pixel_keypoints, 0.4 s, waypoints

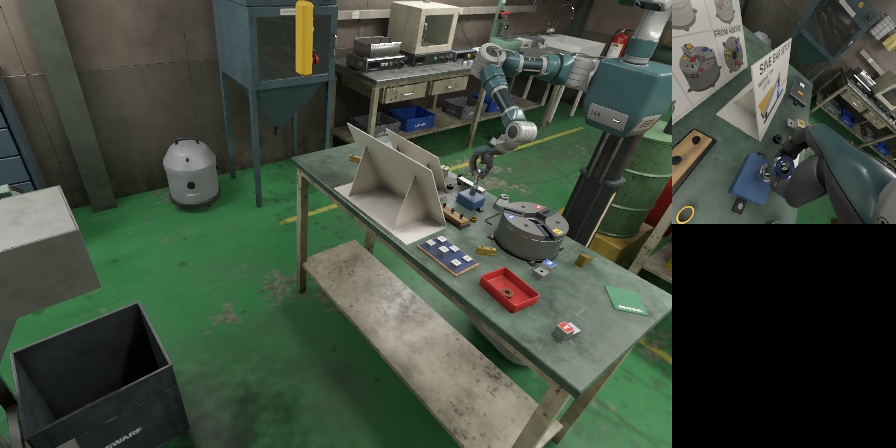R 524 -185 1466, -4 82 57, -49 -51 70, 19, tips 17 28 124, 24 63 125, 6 62 124, -10 41 57, -21 40 52. Base. Camera 1618, 6 -82 -58

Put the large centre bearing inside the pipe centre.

R651370492645418499640415487t502535485i497482494m499486494r499501499l500501499
